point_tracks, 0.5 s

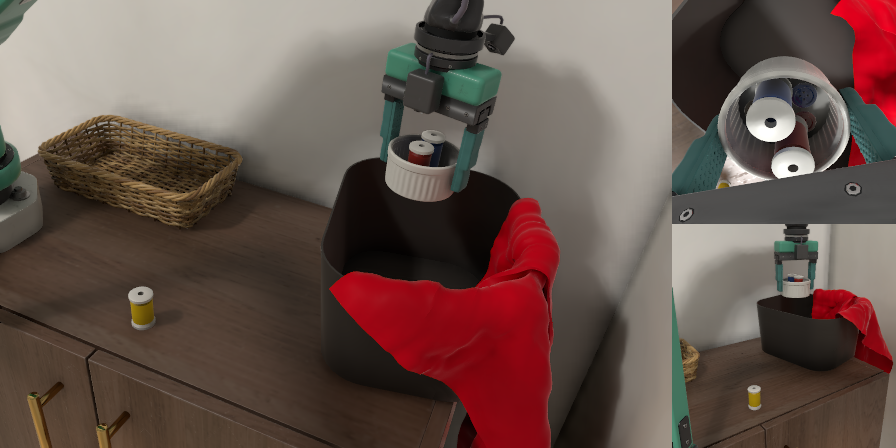R 99 -68 691, -10 83 55, 79 40 -46, 83. Camera 511, 9 -83 -55
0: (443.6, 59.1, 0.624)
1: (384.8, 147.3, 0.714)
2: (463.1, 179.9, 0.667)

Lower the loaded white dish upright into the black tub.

0: (449.9, 68.8, 0.632)
1: (394.2, 156.3, 0.720)
2: (466.8, 186.3, 0.676)
